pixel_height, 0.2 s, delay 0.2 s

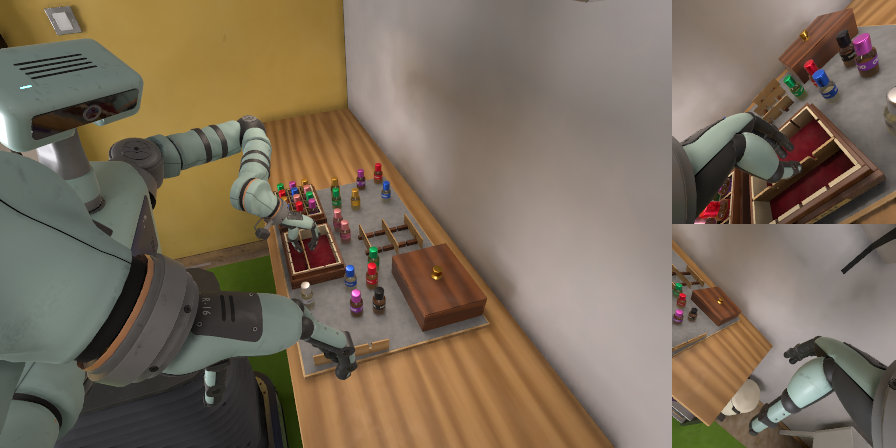R -64 265 137, 0 100 0, 96 0 27, 81, tips 13 -10 103, 18 89 104, 3 90 105. L -117 607 647, 1 100 -3, -94 0 -34, 15, tips 13 -25 105, 18 -53 105, 3 -53 105. Base. Camera 685, -4 64 77, 100 7 0

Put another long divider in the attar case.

R277375419 L310255088501533500501t500500500i500500500m500500500 B500500500
